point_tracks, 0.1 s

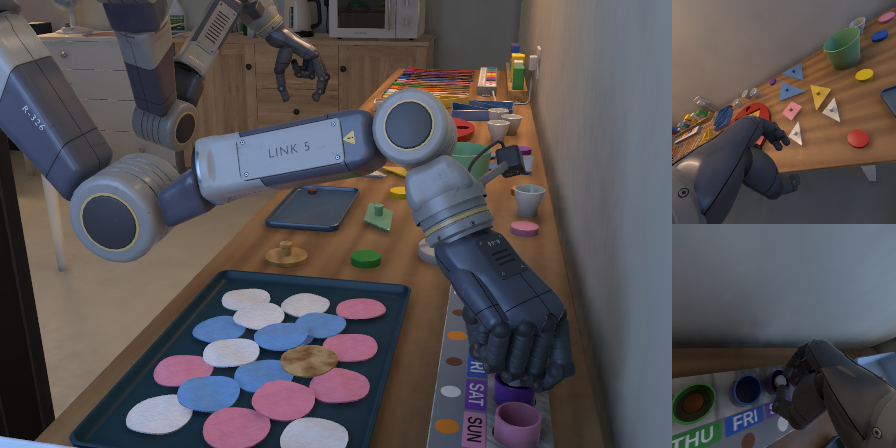R 154 140 613, 1 94 34, 62 27 -74, 5, tips 18 32 107, 18 59 108, 7 44 66, -10 42 59, -22 41 54. L -71 -261 1408, 1 94 35, -99 6 -13, 45, tips 16 -17 124, 24 -77 126, 6 -77 125, -10 -41 66, -21 -39 59. Base. Camera 384, -1 -94 -35
0: (523.0, 256.4, 0.572)
1: (500.1, 376.7, 0.622)
2: (522.7, 388.8, 0.604)
3: (0.018, 0.032, 0.107)
4: (0.018, 0.059, 0.108)
5: (0.007, 0.044, 0.066)
6: (-0.010, 0.042, 0.059)
7: (-0.022, 0.041, 0.054)
10: (298.3, 31.8, 1.366)
11: (283.9, 93.9, 1.403)
12: (315.9, 92.8, 1.412)
13: (0.016, -0.017, 0.124)
14: (0.024, -0.077, 0.126)
15: (0.006, -0.077, 0.125)
16: (-0.010, -0.041, 0.066)
17: (-0.021, -0.039, 0.059)
base: (0.000, 0.000, 0.000)

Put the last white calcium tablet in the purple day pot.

0: (524.3, 259.8, 0.571)
1: (502.6, 380.6, 0.621)
2: (522.9, 391.5, 0.604)
3: (0.018, 0.033, 0.106)
4: (0.018, 0.058, 0.107)
5: (0.007, 0.044, 0.067)
6: (-0.010, 0.042, 0.060)
7: (-0.021, 0.040, 0.054)
10: (298.3, 31.8, 1.366)
11: (283.9, 93.9, 1.403)
12: (315.8, 92.8, 1.412)
16: (-0.010, -0.041, 0.065)
